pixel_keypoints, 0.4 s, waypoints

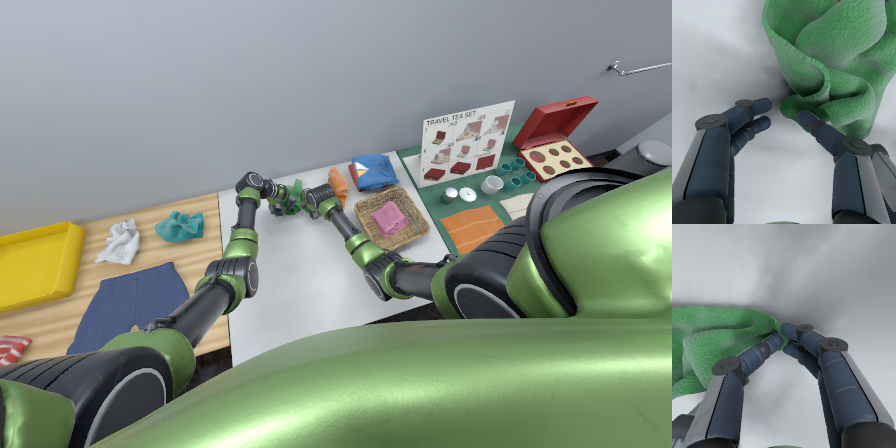R -100 -46 1003, -1 42 91, 69 66 -30, 0, tips 0 -9 145, 12 5 148, -12 5 147. L -222 -63 991, 2 42 91, 90 -40 16, 28, tips 0 23 145, 12 -22 146, -12 -22 147. Base. Camera 1682, 0 -44 -90

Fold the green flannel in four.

R474462501475481501478485501t500528483i500475486m500477487 L440452488453471490440479488t500501500i500499500m500499500 B500500500
